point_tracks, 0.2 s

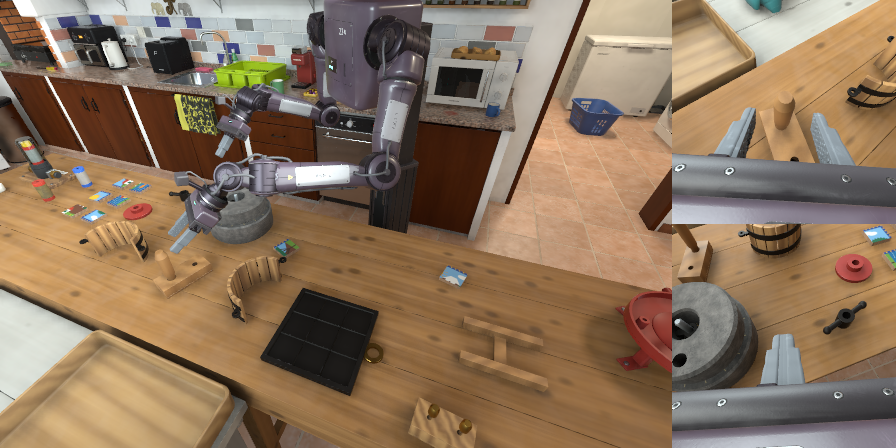R -388 -237 1049, -46 89 -4, -78 -38 50, 0. L -387 37 756, -69 71 12, -44 -55 71, 56. Base. Camera 636, -1 -79 -62
0: (236.2, 121.0, 1.054)
1: (221.0, 153.1, 1.044)
2: (217.5, 151.5, 1.054)
10: (206.7, 202.8, 0.742)
11: (173.4, 229.5, 0.783)
12: (175.9, 248.1, 0.729)
base: (0.000, 0.000, 0.000)

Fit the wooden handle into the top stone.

0: (236.4, 120.8, 1.055)
1: (221.2, 152.9, 1.044)
2: (217.7, 151.3, 1.054)
10: (207.3, 202.5, 0.742)
11: (174.0, 229.2, 0.784)
12: (176.5, 247.8, 0.730)
